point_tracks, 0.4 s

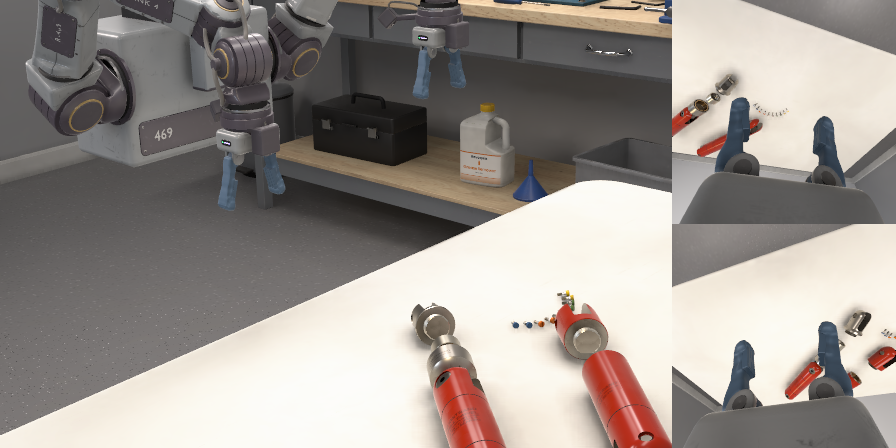R -112 -42 1488, 4 94 34, 70 -27 66, 72. L 156 -209 1684, 4 94 34, 70 -27 66, 72. Base. Camera 700, -4 -94 -34
0: (245.0, 103.5, 1.447)
1: (224.4, 200.5, 1.457)
2: (276.6, 183.2, 1.518)
10: (438.1, 3.8, 1.643)
11: (458.1, 78.4, 1.714)
12: (418.8, 89.9, 1.654)
base: (0.000, 0.000, 0.000)

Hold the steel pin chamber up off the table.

0: (247.6, 103.0, 1.445)
1: (227.2, 200.1, 1.455)
2: (279.2, 182.7, 1.516)
10: (440.5, 2.9, 1.641)
11: (460.5, 77.6, 1.713)
12: (421.3, 89.2, 1.652)
base: (0.083, 0.025, 0.002)
